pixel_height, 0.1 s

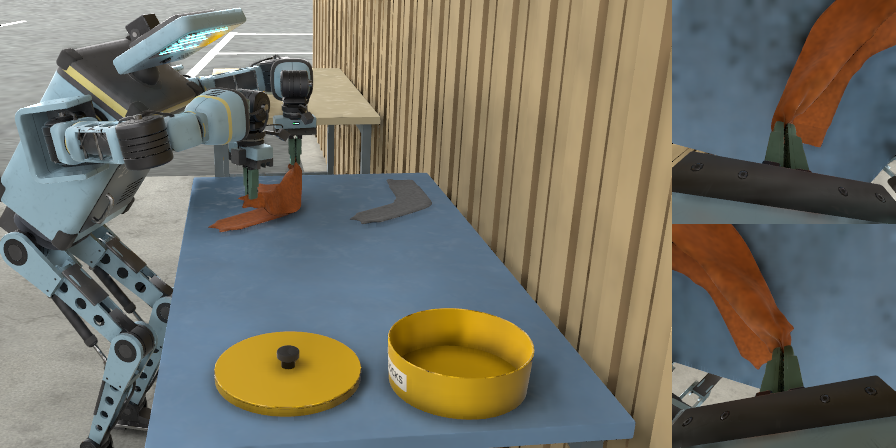R -192 550 1713, -1 100 0, 68 0 -73, 3. L -104 550 2017, 1 100 0, -97 1 -23, 4. Base. Camera 642, 0 34 94, 100 -1 0

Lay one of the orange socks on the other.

R242201068500500500498 L287167068500500500496 B500500500
